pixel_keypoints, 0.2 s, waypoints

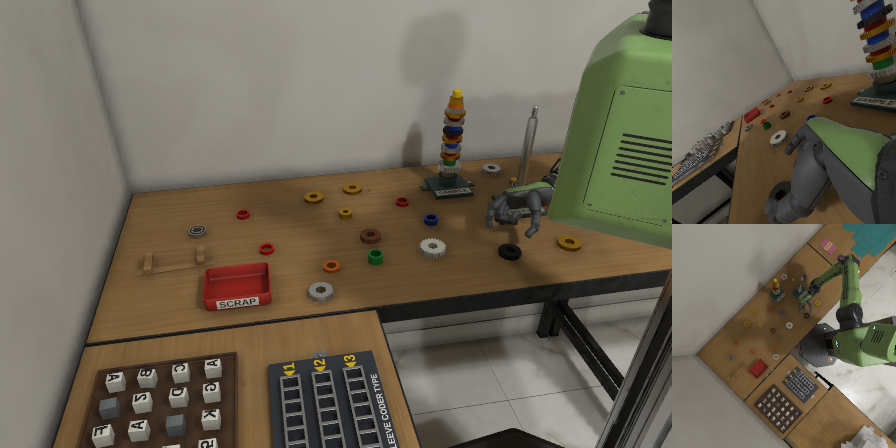R 377 9 1140, -41 82 -39, -87 -23 43, 45, tips 15 6 122, 15 88 123, 6 44 74, -10 40 66. Base. Camera 704, -2 -83 -56

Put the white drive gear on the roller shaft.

R669442491665515498636503503t500500500m500500500r500500500
